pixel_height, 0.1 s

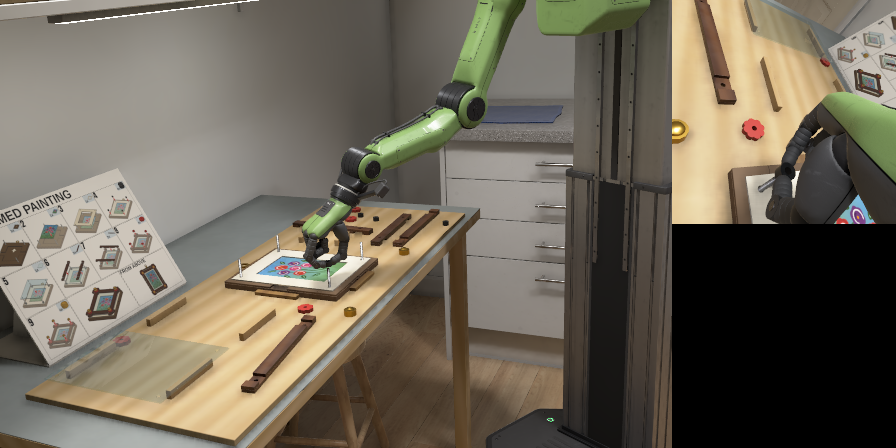R -60 574 1527, 0 100 0, -88 0 -47, 4, tips 18 33 106, 19 59 108, 6 45 65, -10 42 58. Base. Camera 648, -2 30 95, 100 7 0

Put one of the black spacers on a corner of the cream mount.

R327269068500500500496t500503498i501496498m500500500r500499501 B500500500
